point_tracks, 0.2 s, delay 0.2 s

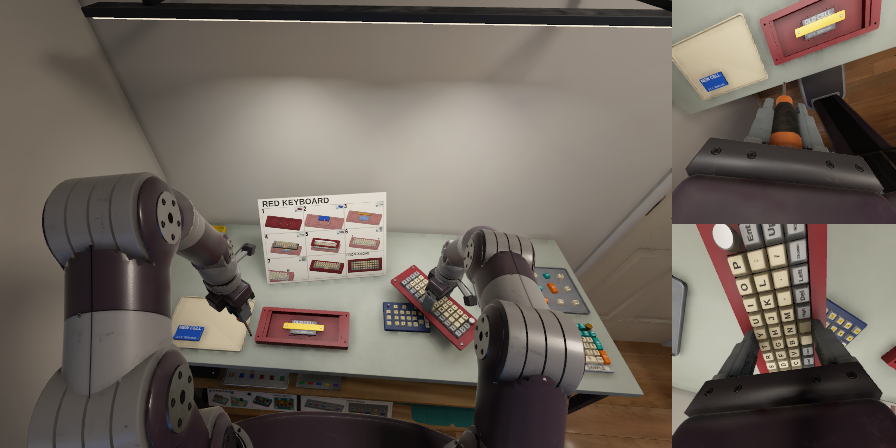R 304 233 923, 0 70 71, -80 42 -42, 74. L -228 206 717, 0 70 71, 84 39 -38, 30. Base. Head 4 45. Camera 1769, 0 -70 -71
0: (445.5, 276.8, 0.838)
1: (445.3, 291.5, 0.943)
2: (424.7, 308.1, 0.903)
10: (225.1, 281.5, 0.631)
11: (246.1, 315.6, 0.707)
12: (230.8, 305.0, 0.726)
base: (0.000, 0.000, 0.000)
head: (0.062, 0.793)

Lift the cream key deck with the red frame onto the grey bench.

0: (462.6, 274.5, 0.843)
1: (460.8, 291.3, 0.943)
2: (440.9, 304.0, 0.912)
10: (224.8, 281.6, 0.631)
11: (241.3, 312.4, 0.712)
12: (235.2, 308.1, 0.720)
